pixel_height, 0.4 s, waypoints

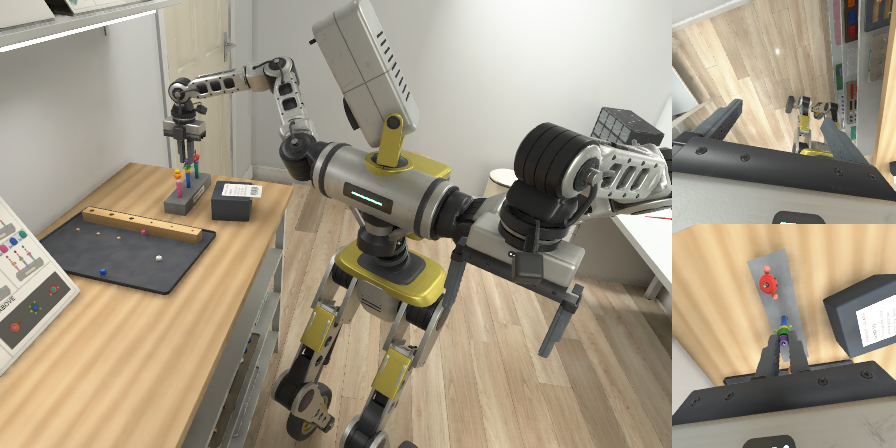R -394 606 1308, 0 100 0, 99 0 -16, 14. L 231 368 418, 0 100 0, -81 0 58, 110. Base. Camera 742, 5 52 85, 99 -10 0

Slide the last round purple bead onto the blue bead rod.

R186159132500500500496 L496320373 B500500500
